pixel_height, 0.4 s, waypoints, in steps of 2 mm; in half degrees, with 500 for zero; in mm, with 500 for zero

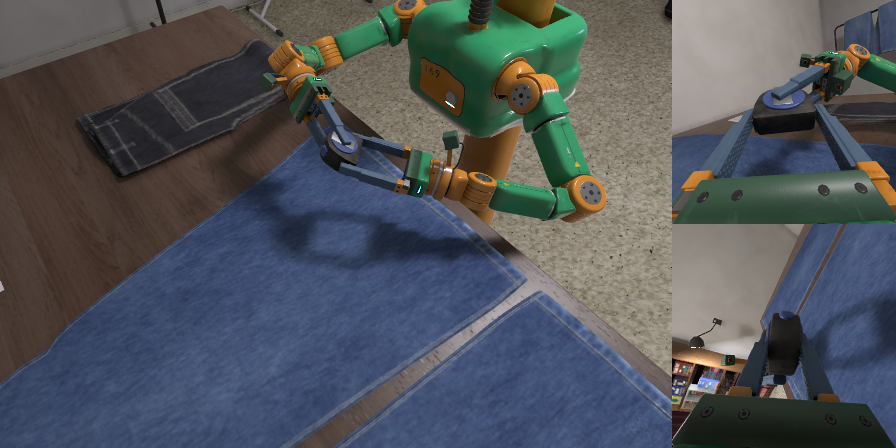R -6 606 690, 43 23 -87, -46 89 0, 34. L 18 613 685, -95 -19 23, 22 10 97, 80. Camera 1520, -1 76 65, 100 2 0

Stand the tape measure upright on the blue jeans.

R338146456499499504490 L378161449
